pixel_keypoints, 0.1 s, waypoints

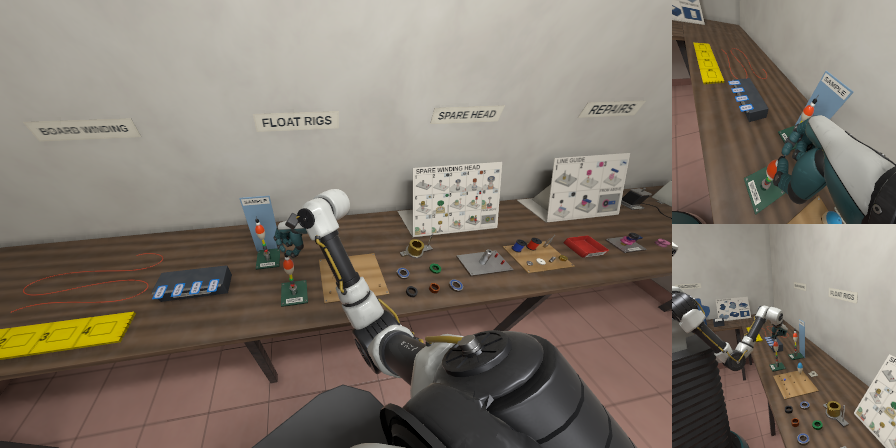R -145 87 651, -23 88 42, -77 -43 47, 0, tips 18 36 107, 19 57 108, 7 44 74, -10 40 66, -22 39 60. Base. Head -34 40. Camera 708, 1 -75 -66

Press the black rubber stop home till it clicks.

R456488500453546497446539504t500501499i500499499m500500500r500500500l500500499 B500500500 E503499
